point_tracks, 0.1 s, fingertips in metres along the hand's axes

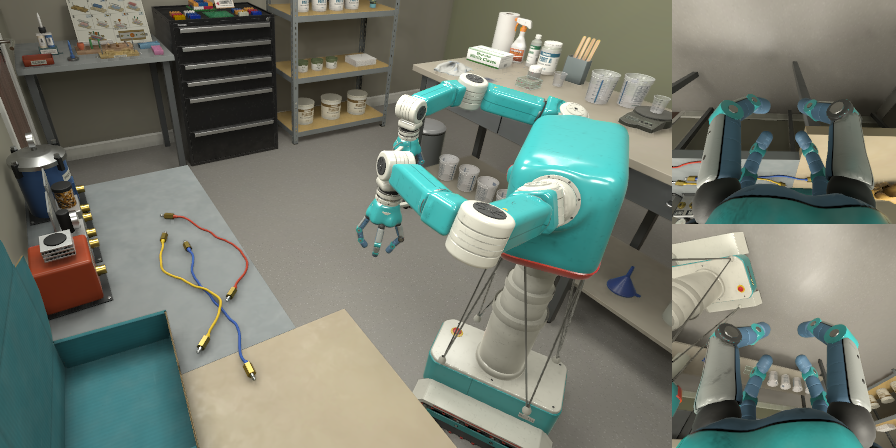R 216 -164 1405, 2 75 66, -14 -65 75, 44, tips 0 -29 123, 29 0 123, 0 29 123, -29 0 123. L 100 54 1099, -15 85 50, 97 22 -9, 44, tips 0 29 123, 29 0 123, 0 -29 123, -29 0 123. Base. Camera 768, 5 -81 -58
0: (407.1, 137.3, 1.326)
1: (406.4, 176.8, 1.381)
2: (401.2, 165.2, 1.429)
3 thumb: (0.000, -0.029, 0.123)
4 index: (0.029, 0.000, 0.123)
5 middle: (0.000, 0.029, 0.123)
6 ring: (-0.029, 0.000, 0.123)
10: (386.1, 202.1, 1.038)
11: (388.8, 247.9, 1.096)
12: (363.1, 241.9, 1.101)
13 thumb: (0.000, 0.029, 0.123)
14 index: (0.029, 0.000, 0.123)
15 middle: (0.000, -0.029, 0.123)
16 ring: (-0.029, 0.000, 0.123)
base: (0.000, 0.000, 0.000)

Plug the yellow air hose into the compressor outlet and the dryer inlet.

0: (407.4, 137.2, 1.325)
1: (406.7, 176.7, 1.380)
2: (401.4, 165.1, 1.428)
4 index: (0.029, 0.000, 0.124)
5 middle: (0.000, 0.029, 0.124)
6 ring: (-0.029, 0.000, 0.124)
10: (386.4, 202.0, 1.038)
11: (389.1, 247.8, 1.095)
12: (363.4, 241.9, 1.101)
base: (0.005, -0.001, 0.014)
